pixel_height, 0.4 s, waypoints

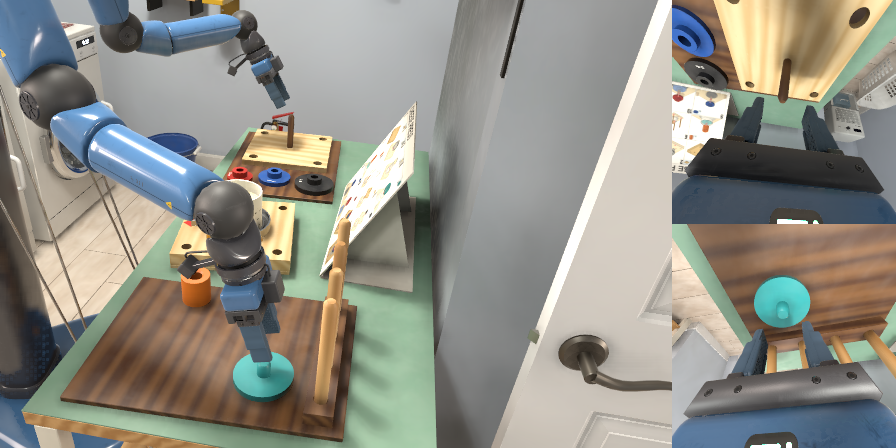R -55 567 594, 26 97 -2, 10 0 99, 50. L -111 496 1493, 50 86 -5, 10 0 100, 55. Base. Camera 664, 5 51 86, 100 -9 0

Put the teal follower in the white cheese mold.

R265341092500500500500 L281099168 B500500500
